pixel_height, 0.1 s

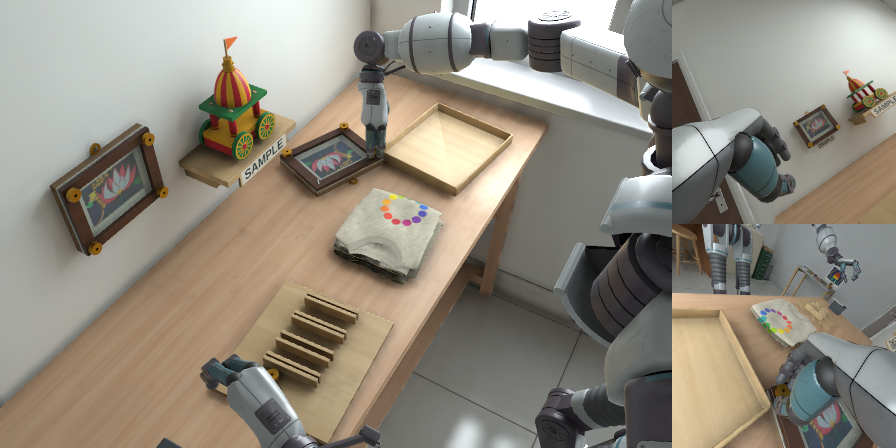R 93 1058 1350, 0 100 0, -12 0 -99, 17, tips 21 40 152, 33 79 154, 9 77 153. L -171 865 517, -56 64 53, 46 77 -44, 24, tips 21 -35 153, 30 -80 155, 6 -80 155. Base. Camera 1112, -1 71 71, 100 1 0

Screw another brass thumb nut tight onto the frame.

R375146054500518500484t501512497i500494499m500495499 L229388247500500500499t500500500m500500500
